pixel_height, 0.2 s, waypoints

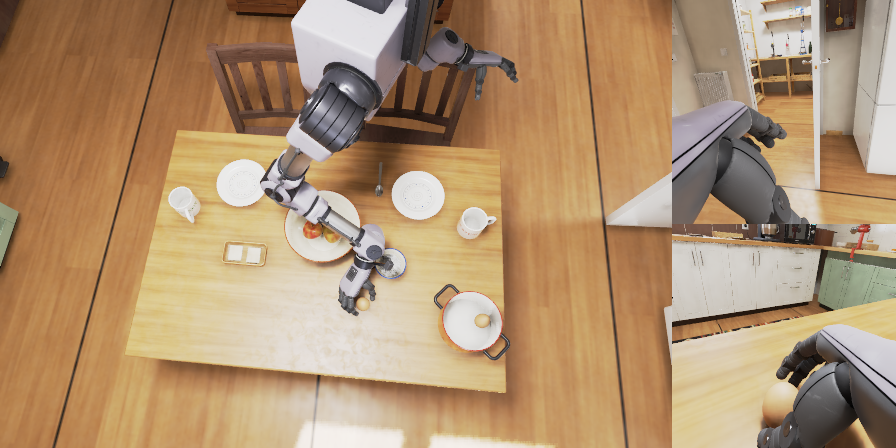R 24 1425 243, 26 85 -47, -79 -9 -60, 53, tips 15 12 125, 24 80 125, 5 80 125, -14 81 122, -35 80 110. L 432 1203 857, 39 82 -42, -89 23 -38, 96, tips 15 12 123, 26 -105 124, 5 -106 125, -16 -106 122, -40 -102 103. Base. Camera 1458, -4 94 33, 100 4 0

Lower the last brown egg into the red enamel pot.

R362303033500500500492t500503500i500495500m500495500r500495500l501496500 L494086255 B500500500
